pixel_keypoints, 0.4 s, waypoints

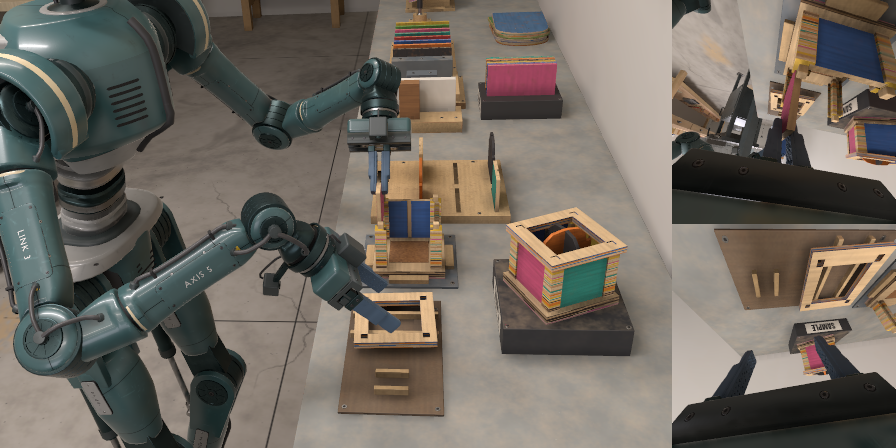R 65 108 1039, 73 54 43, -13 -50 85, 82. L 76 -65 1311, -2 96 -26, 99 -1 -12, 7. Base. Camera 758, -6 -86 -51

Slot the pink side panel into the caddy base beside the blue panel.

R483548500 L542384518548478519537478518
